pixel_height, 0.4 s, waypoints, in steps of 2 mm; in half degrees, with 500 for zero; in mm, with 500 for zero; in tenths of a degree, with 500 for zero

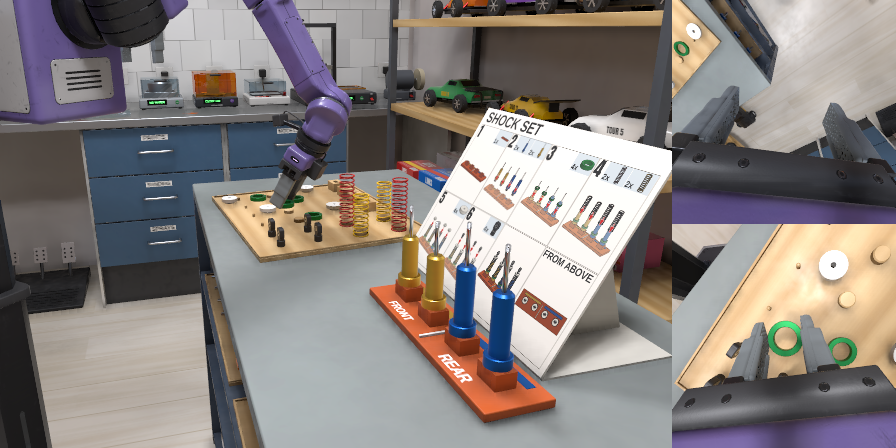R -110 331 1186, -46 87 19, 39 0 92, 37. L -465 67 1485, 0 100 0, -88 0 48, 94. Base. Camera 1220, 0 31 95, 100 0 0

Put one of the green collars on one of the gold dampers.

R320181478500492501463 L141056577 B500500500
